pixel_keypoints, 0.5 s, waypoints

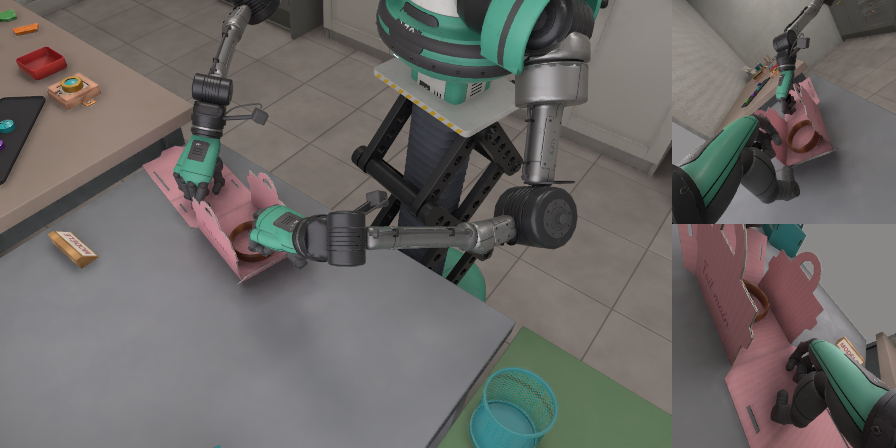R -248 -41 1083, 0 69 72, -30 69 -66, 18, tips 15 23 104, 17 69 106, 6 44 72, -10 41 65, -22 40 58. L -95 41 895, -22 51 83, 72 66 -21, 21, tips 18 -22 105, 17 -73 108, 6 -44 74, -10 -40 66, -22 -39 60. Base. Camera 762, 0 -68 -73

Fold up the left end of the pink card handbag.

R366404507382461508371483505t501499502i499503502m500500501r500500499l500500500 L442454516430512521416490514t499499501i499499500m500500501r500500501l500500500 B500500500
